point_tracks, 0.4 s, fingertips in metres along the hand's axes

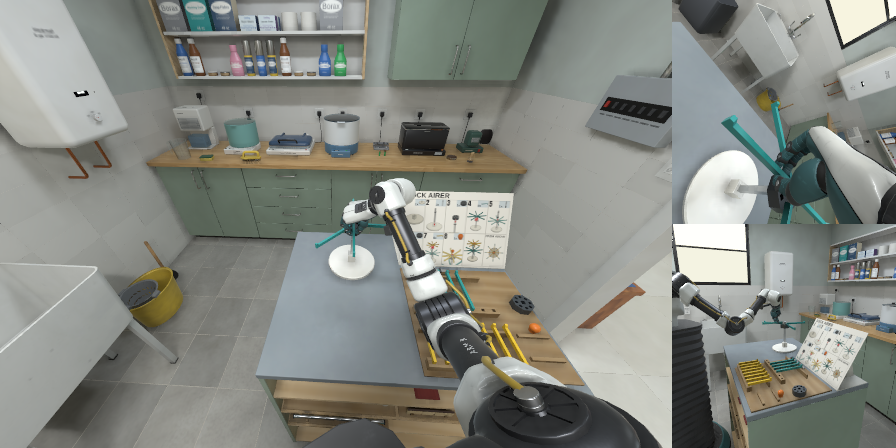R 58 23 757, 0 52 86, -100 -8 4, 4, tips 15 36 124, 24 54 126, 6 55 125, -10 42 57, -22 41 52. Base. Camera 692, 0 -80 -60
0: (355.2, 209.6, 0.654)
1: (355.8, 230.1, 0.756)
2: (348.8, 229.5, 0.757)
3 thumb: (0.015, 0.036, 0.124)
4 index: (0.024, 0.054, 0.126)
5 middle: (0.006, 0.055, 0.125)
6 ring: (-0.010, 0.042, 0.057)
7 little: (-0.022, 0.041, 0.052)
base: (0.000, 0.000, 0.000)

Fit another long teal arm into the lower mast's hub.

0: (354.9, 212.4, 0.660)
1: (355.0, 232.3, 0.762)
2: (349.2, 231.9, 0.763)
3 thumb: (0.016, 0.044, 0.122)
4 index: (0.023, 0.050, 0.124)
5 middle: (0.006, 0.051, 0.123)
6 ring: (-0.011, 0.042, 0.057)
7 little: (-0.021, 0.040, 0.052)
